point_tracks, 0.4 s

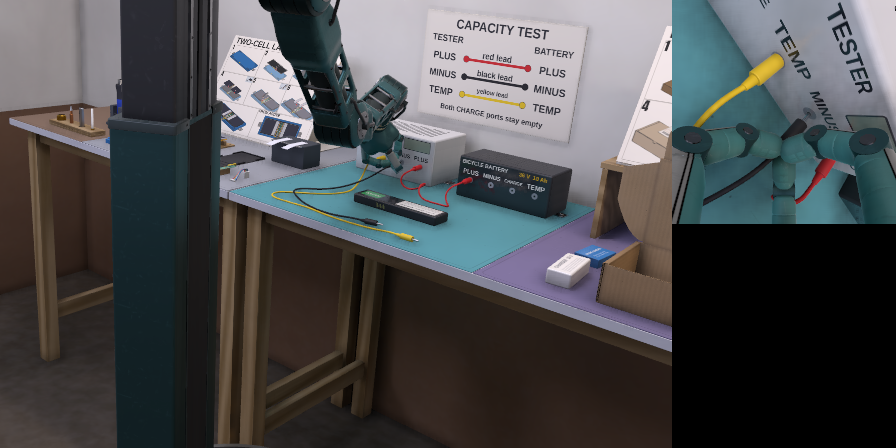R 139 -142 1889, 38 56 74, 92 -17 -35, 1, tips 0 -10 137, 5 3 134, -9 5 137. Base. Camera 512, 7 -94 -32
0: (375.5, 132.4, 1.801)
1: (388.5, 165.2, 1.893)
2: (396.8, 163.5, 1.885)
3: (0.000, -0.010, 0.137)
4: (0.005, 0.003, 0.134)
5: (-0.009, 0.005, 0.137)
base: (0.000, 0.000, 0.000)

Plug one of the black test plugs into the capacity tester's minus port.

0: (377.1, 131.7, 1.806)
1: (390.3, 164.3, 1.898)
2: (398.1, 162.7, 1.891)
3: (0.000, -0.004, 0.132)
4: (0.002, 0.001, 0.132)
5: (-0.002, 0.001, 0.132)
